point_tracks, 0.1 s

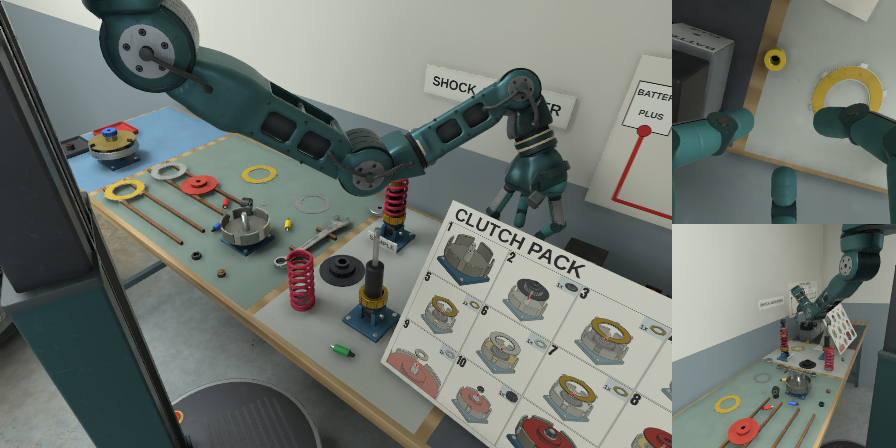R 328 11 787, 0 81 59, -62 -46 63, 46, tips 0 -31 152, 27 16 152, -27 15 152. Base. Camera 1442, 0 -80 -60
0: (535.8, 170.6, 0.716)
1: (534.6, 238.2, 0.766)
2: (502.2, 221.0, 0.808)
3: (0.000, -0.031, 0.152)
4: (0.027, 0.016, 0.152)
5: (-0.027, 0.015, 0.152)
base: (0.000, 0.000, 0.000)

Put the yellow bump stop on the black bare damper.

0: (535.3, 173.0, 0.718)
1: (534.2, 240.4, 0.768)
2: (501.6, 222.9, 0.810)
3: (0.000, -0.032, 0.152)
5: (-0.027, 0.016, 0.152)
